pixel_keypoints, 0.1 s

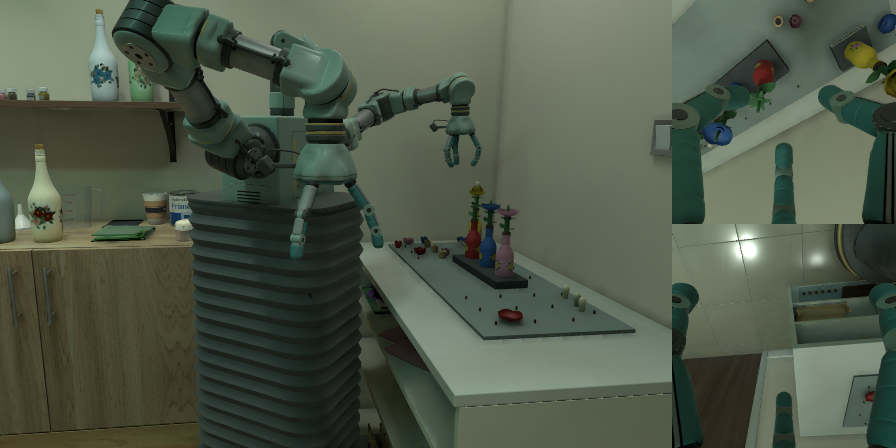R -17 25 791, -1 98 19, 47 -16 87, 142, tips 0 -82 147, 71 41 147, -71 41 147. L 410 -205 1679, 5 98 21, -6 -21 98, 66, tips 0 41 147, 35 -21 147, -35 -21 147. Base. Camera 451, 1 -98 -19

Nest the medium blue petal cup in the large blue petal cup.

R488406500 L617349540614400543623405540t500500500i500500500m500500500 B500500500
